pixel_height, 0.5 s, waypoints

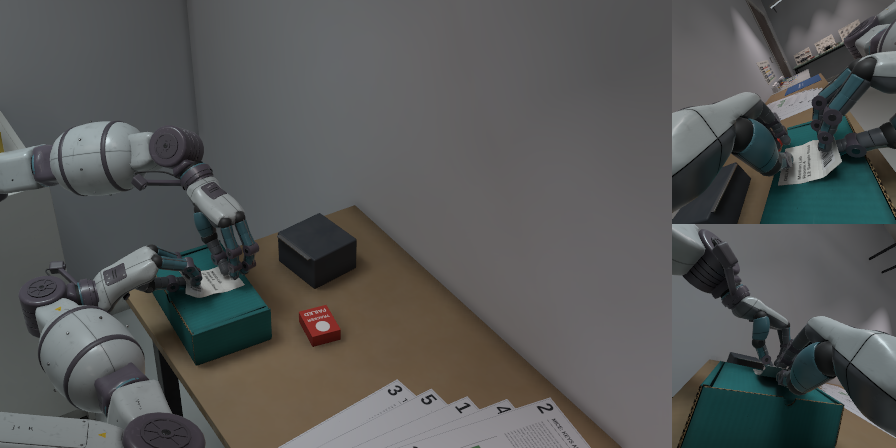R -272 1131 1383, 71 57 42, 62 -78 1, 0, tips 22 51 152, 30 66 154, 6 73 153. L -192 1129 1417, 20 92 -35, -68 38 62, 15, tips 22 -40 153, 30 -75 155, 6 -76 154. Base. Camera 1235, 0 59 81, 100 0 0

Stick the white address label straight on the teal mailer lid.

R185279104497499504500t501507498i499494498m500498499 L230271094500500500501t500500500i500500500m500500500
